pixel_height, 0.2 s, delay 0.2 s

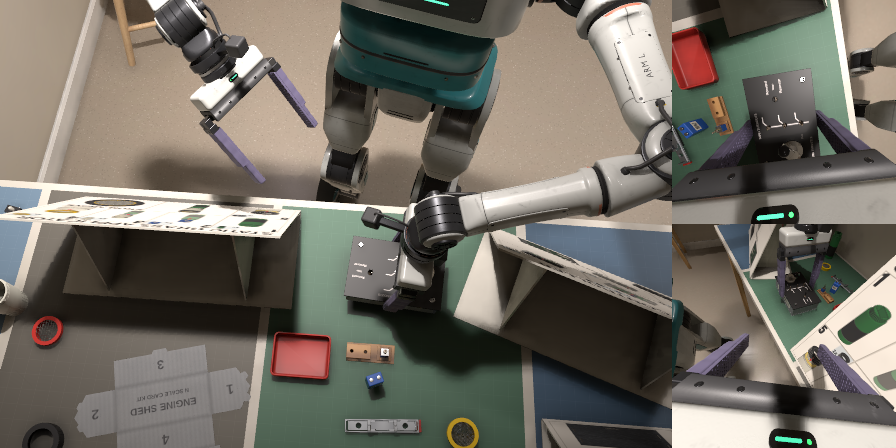R -92 871 485, 54 72 -43, -62 0 -78, 128. L 103 972 292, -13 99 2, 17 0 99, 112. Base. Camera 1023, 0 93 37, 100 0 0

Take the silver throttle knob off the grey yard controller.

R283147152 L371243055500495501490 B500500500
